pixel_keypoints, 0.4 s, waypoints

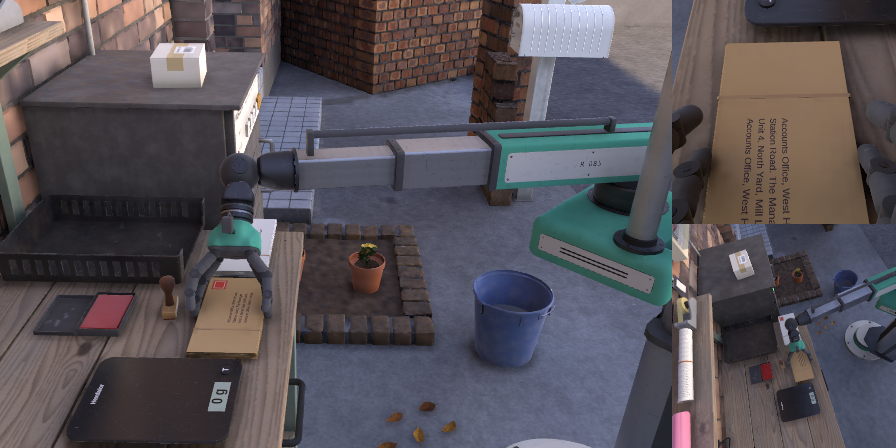R -181 141 1113, -2 95 -31, -100 -2 0, 110, tips 18 -62 146, 18 63 146, -18 63 150, -18 -63 150. Camera 674, 2 -89 -46

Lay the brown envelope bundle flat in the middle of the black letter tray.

R398496487431598486355594486t500500500i500500500m500487503r500513503
